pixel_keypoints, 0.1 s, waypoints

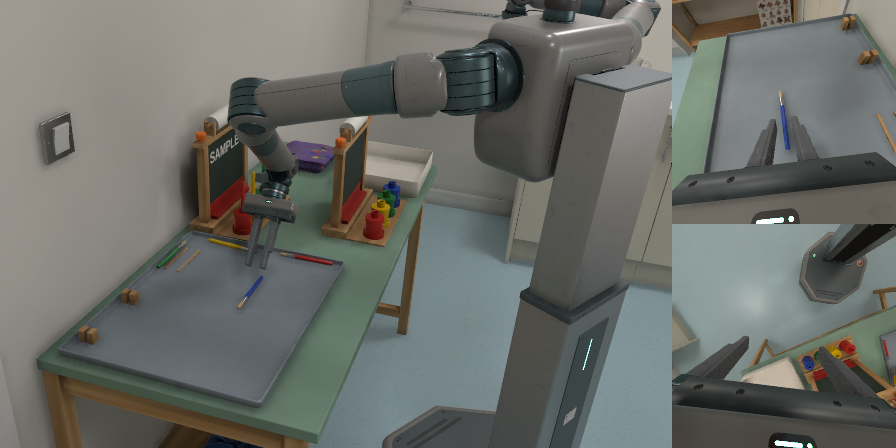R 475 -397 1888, -6 89 46, -76 26 -59, 128. L -197 95 1630, -23 95 -20, -96 -18 23, 27. Base. Camera 1671, 6 -89 -46

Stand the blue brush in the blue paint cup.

R671229500679287500648297500 L432497505411563506429569506 B500500500
